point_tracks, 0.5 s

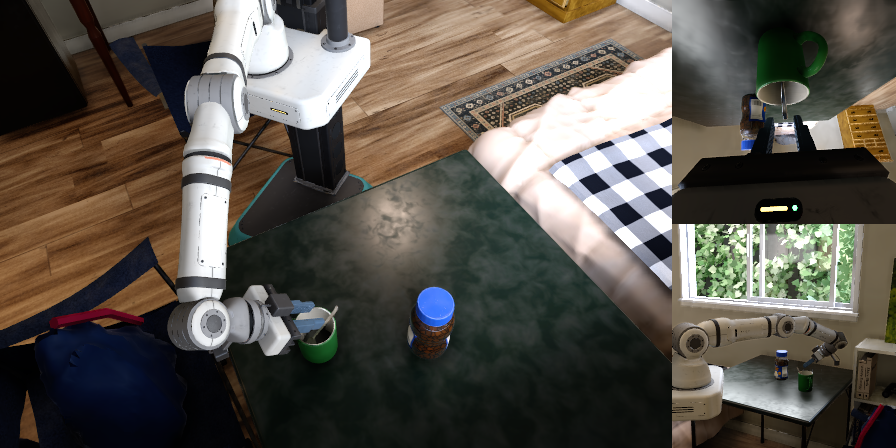R -44 163 843, 68 8 72, -50 -67 55, 27. Camera 1610, -6 -60 -80
0: (256.3, 319.0, 0.756)
1: (316.9, 324.8, 0.830)
2: (304.3, 304.3, 0.856)

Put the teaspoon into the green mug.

0: (242.2, 302.4, 0.701)
1: (314.9, 320.5, 0.764)
2: (289.5, 279.3, 0.813)
